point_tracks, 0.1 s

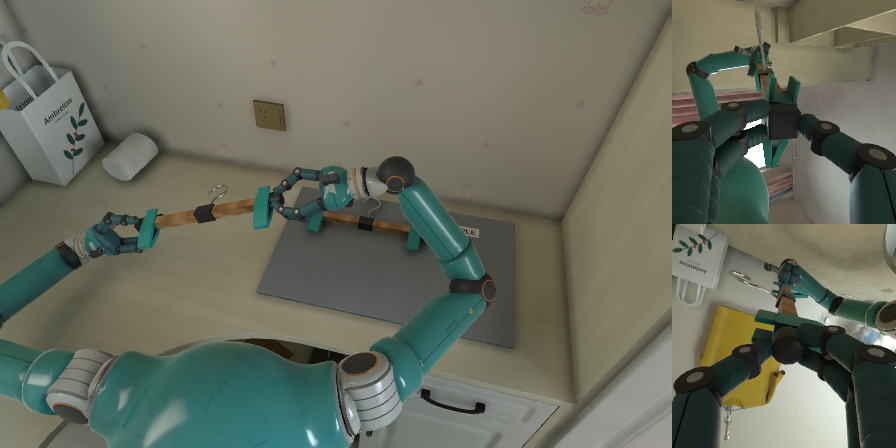R -110 -52 946, -95 16 27, 6 93 -35, 17, tips 0 -16 146, 12 18 147, -12 17 147. L -434 6 1039, 87 -29 -39, -48 -62 -62, 21, tips 0 19 145, 12 -19 146, -12 -19 146. Base. Camera 987, -1 -67 -74
0: (337.1, 185.8, 0.914)
1: (280.1, 188.4, 0.953)
2: (280.5, 205.4, 0.940)
3: (0.000, -0.016, 0.146)
4: (0.012, 0.018, 0.147)
5: (-0.012, 0.017, 0.147)
10: (101.0, 240.8, 1.086)
11: (131.1, 219.9, 1.026)
12: (144.7, 231.2, 1.051)
13: (0.000, 0.019, 0.145)
14: (0.012, -0.019, 0.146)
15: (-0.012, -0.019, 0.146)
base: (0.000, 0.000, 0.000)

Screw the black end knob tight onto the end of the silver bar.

0: (337.1, 186.2, 0.915)
1: (281.3, 194.2, 0.955)
2: (279.4, 200.4, 0.939)
3: (0.000, 0.009, 0.133)
4: (0.012, -0.001, 0.139)
5: (-0.012, -0.002, 0.138)
10: (101.7, 241.0, 1.086)
11: (133.9, 221.9, 1.030)
12: (142.5, 228.9, 1.046)
13: (0.000, -0.007, 0.132)
14: (0.012, 0.001, 0.139)
15: (-0.012, -0.002, 0.141)
